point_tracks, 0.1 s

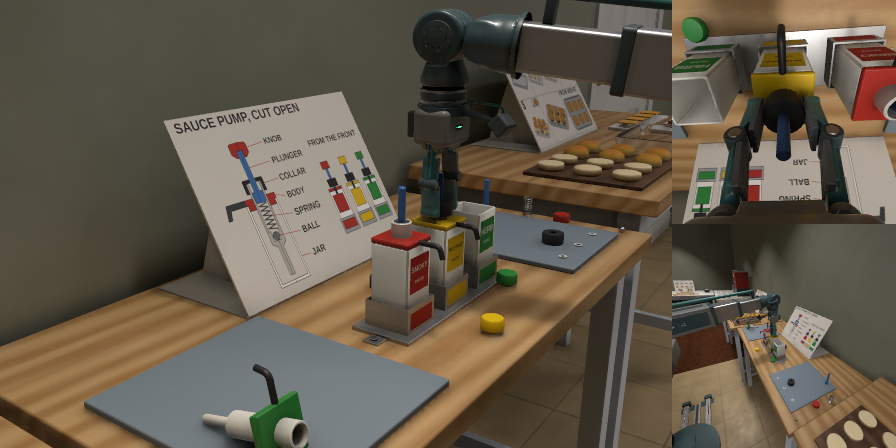R 146 -31 1024, 1 96 30, -62 24 -75, 37. Base. Camera 425, -1 -96 -29
0: (441.4, 116.6, 0.988)
1: (448.5, 197.2, 1.045)
2: (427.9, 205.8, 1.002)
base: (0.000, 0.000, 0.000)

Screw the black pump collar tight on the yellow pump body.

0: (441.3, 116.5, 0.988)
1: (453.3, 199.8, 1.031)
2: (423.3, 202.9, 1.017)
